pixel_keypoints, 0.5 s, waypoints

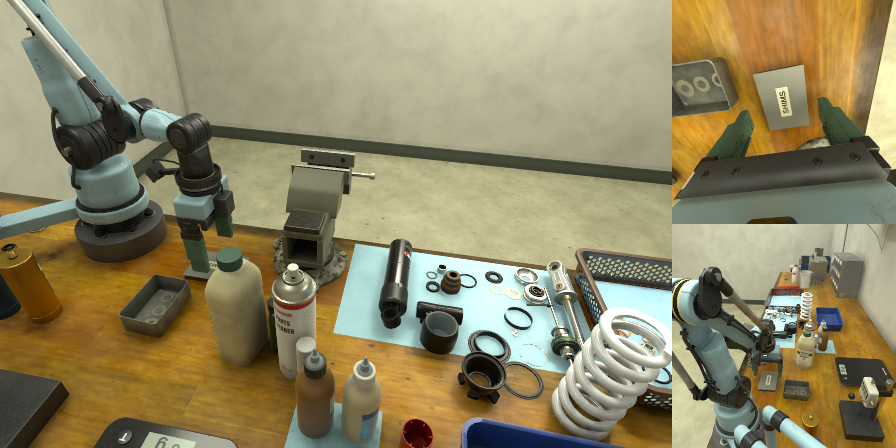R -217 40 704, -2 81 59, 19 -58 80, 88. Camera 509, 2 -81 -59

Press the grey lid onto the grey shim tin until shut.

R370477537
